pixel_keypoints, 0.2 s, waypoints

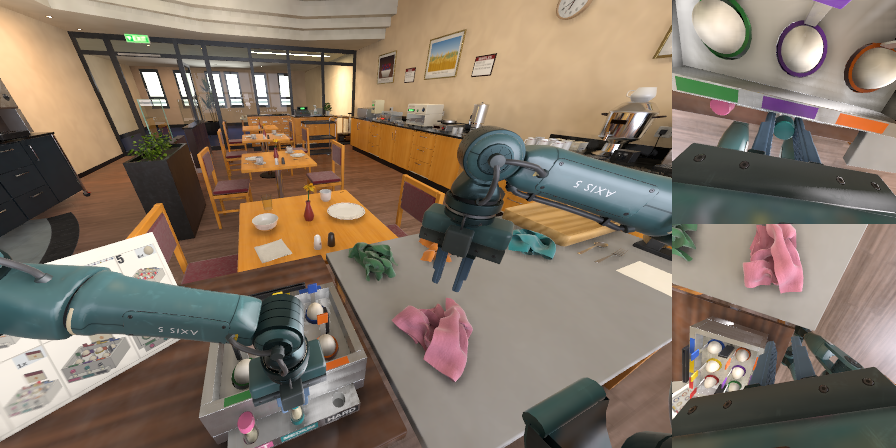R 191 94 383, 0 88 48, 79 30 -54, 22. L -75 313 400, 0 87 50, 95 -16 28, 24. Base. Camera 584, 0 -87 -49

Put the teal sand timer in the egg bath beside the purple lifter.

R630487500 L452711523468760515448772522 B500500500
